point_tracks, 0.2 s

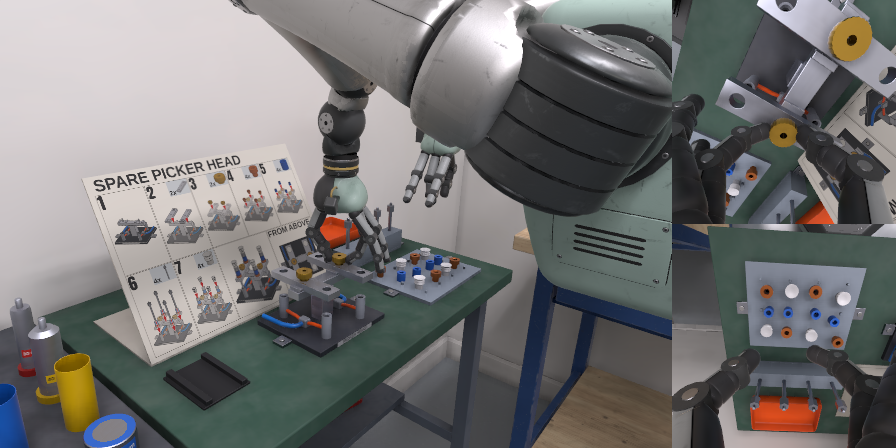R 211 -63 1058, -2 94 34, -55 27 -79, 42, tips 0 -32 145, 23 102 130, 0 29 146, -23 102 130. L 6 54 902, -2 94 33, -97 -10 24, 19, tips 0 19 144, 23 -77 145, 0 -18 145, -23 -79 145. Base. Camera 463, 2 -94 -33
0: (442.9, 134.2, 1.017)
1: (443.5, 189.1, 1.082)
2: (431.5, 195.9, 1.033)
3: (0.000, -0.032, 0.145)
4: (0.023, 0.102, 0.130)
5: (0.000, 0.029, 0.146)
6: (-0.023, 0.102, 0.130)
10: (339.4, 188.0, 0.862)
11: (327.4, 252.6, 0.907)
12: (349.0, 255.1, 0.897)
13: (0.000, 0.019, 0.144)
14: (0.023, -0.077, 0.145)
15: (0.000, -0.018, 0.145)
16: (-0.023, -0.079, 0.145)
base: (0.000, 0.000, 0.000)

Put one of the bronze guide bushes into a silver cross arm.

0: (443.0, 134.2, 1.017)
1: (443.6, 189.1, 1.082)
2: (431.6, 195.9, 1.033)
3: (0.000, -0.031, 0.144)
4: (0.023, 0.103, 0.129)
5: (0.000, 0.028, 0.147)
6: (-0.023, 0.103, 0.129)
10: (339.4, 187.7, 0.863)
11: (331.5, 252.8, 0.905)
12: (344.8, 254.4, 0.899)
13: (0.000, -0.004, 0.133)
15: (0.000, 0.016, 0.127)
